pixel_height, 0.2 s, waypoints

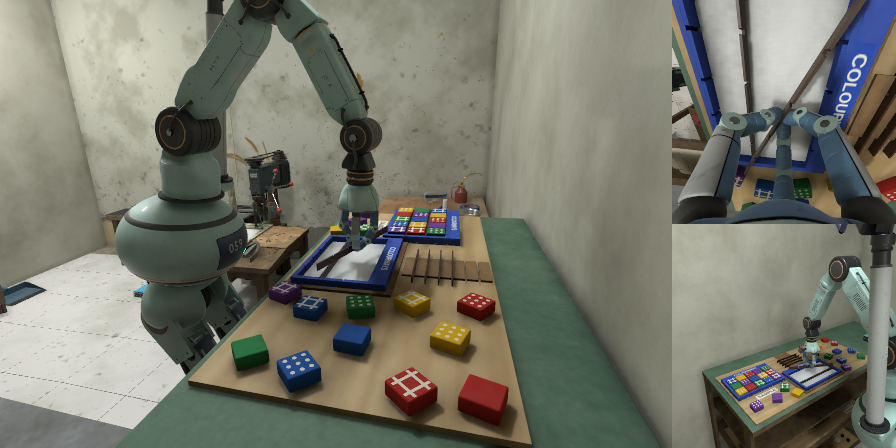R 37 307 836, -6 100 5, 74 8 -67, 0, tips 0 -10 145, 3 3 144, -7 3 144. Base. Camera 366, -1 29 96, 100 5 0

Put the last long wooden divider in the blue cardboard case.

R357244058501489501525t500522485i474484476m526485477 B500500500
